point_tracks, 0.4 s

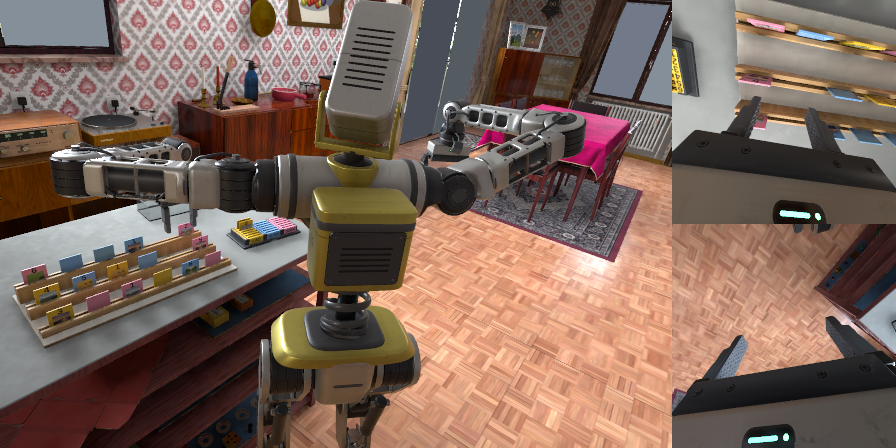R 307 -119 1242, -11 89 44, -98 -1 -21, 110. L -426 2 1161, -10 89 45, -71 24 -66, 62. Base. Camera 684, 10 -89 -44
0: (448.9, 142.5, 1.189)
1: (460.0, 183.0, 1.256)
2: (419.0, 181.7, 1.228)
10: (177.0, 183.1, 1.108)
11: (165.0, 227.6, 1.134)
12: (193.7, 220.2, 1.188)
base: (0.000, 0.000, 0.000)

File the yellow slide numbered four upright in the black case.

0: (448.9, 142.5, 1.188)
1: (460.0, 183.0, 1.256)
2: (419.0, 181.7, 1.228)
10: (138.8, 192.5, 1.032)
11: (127.0, 240.1, 1.058)
12: (159.2, 231.4, 1.113)
